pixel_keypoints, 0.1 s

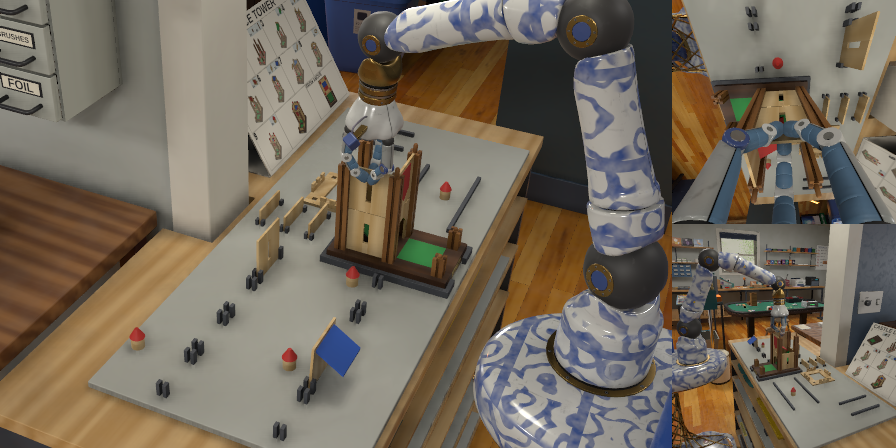R 56 -82 1525, -6 78 62, -56 -54 63, 3, tips 0 -8 146, 7 2 145, -11 6 147. Base. Camera 991, 4 -82 -57

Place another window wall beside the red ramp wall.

R538333500537432499527419501t500498499i502501499m499501499 B500500500
